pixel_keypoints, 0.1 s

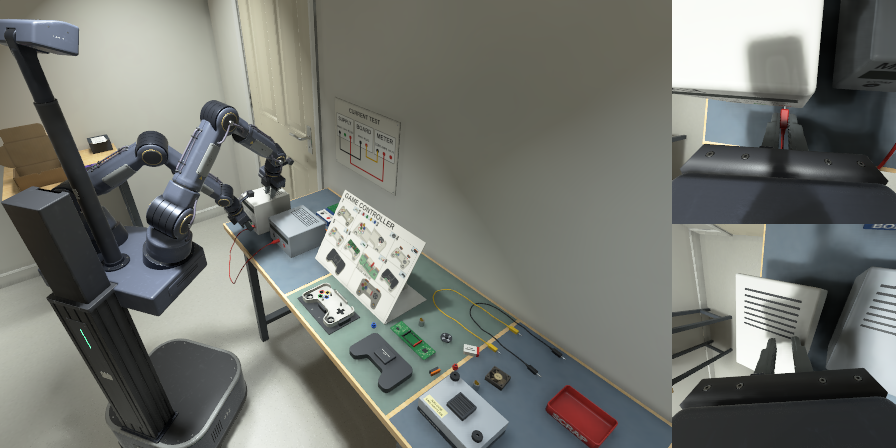R -280 -131 1661, -22 60 77, 73 63 -28, 22. L -371 12 1678, 26 54 80, 57 58 -58, 11. Base. Camera 980, -2 -83 -56

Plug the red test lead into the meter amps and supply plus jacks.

R436426503429450504438462502 L402478503417503505415500501 B500500500
